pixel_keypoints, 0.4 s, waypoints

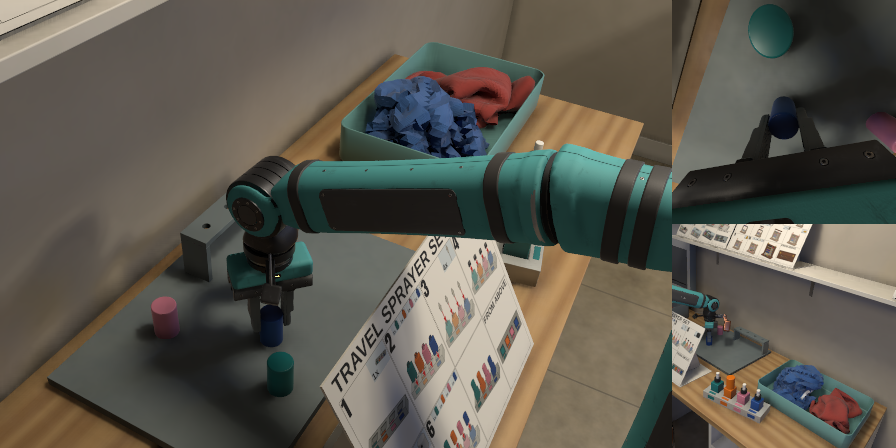R -95 139 1034, -4 77 63, -95 17 -28, 34. Base. Camera 824, 5 -77 -63

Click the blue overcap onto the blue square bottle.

R458471476473565477442573479 B500500500
